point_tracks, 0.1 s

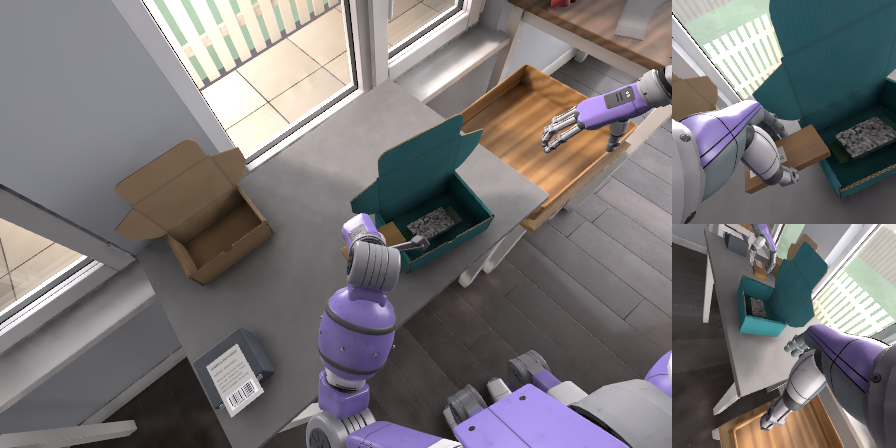R 507 -162 710, 14 44 89, -98 -6 18, 96, tips 15 -13 123, 21 105 124, 4 106 125, -13 107 121. L 84 40 730, 32 33 89, 45 77 -45, 50, tips 14 -13 124, 21 -78 125, 4 -78 125, -13 -78 121. Base. Camera 795, -14 -44 -89
0: (611.3, 102.4, 0.603)
1: (609.2, 146.0, 0.699)
2: (547.4, 145.0, 0.721)
3: (0.015, -0.013, 0.123)
4: (0.021, 0.105, 0.124)
5: (0.004, 0.106, 0.125)
6: (-0.013, 0.107, 0.121)
10: (359.5, 223.1, 0.624)
11: (382.4, 254.8, 0.715)
12: (366.0, 229.1, 0.746)
13: (0.014, -0.013, 0.124)
14: (0.021, -0.078, 0.125)
15: (0.004, -0.078, 0.125)
16: (-0.013, -0.078, 0.121)
base: (0.000, 0.000, 0.000)

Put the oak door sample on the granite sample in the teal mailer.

0: (611.4, 102.3, 0.603)
1: (609.2, 146.1, 0.699)
2: (547.4, 145.0, 0.721)
3: (0.015, -0.012, 0.123)
4: (0.021, 0.106, 0.124)
10: (382.9, 209.4, 0.629)
11: (400.8, 239.7, 0.723)
12: (387.3, 219.9, 0.747)
13: (0.015, -0.038, 0.120)
14: (0.020, -0.065, 0.123)
15: (0.004, -0.072, 0.124)
16: (-0.012, -0.074, 0.121)
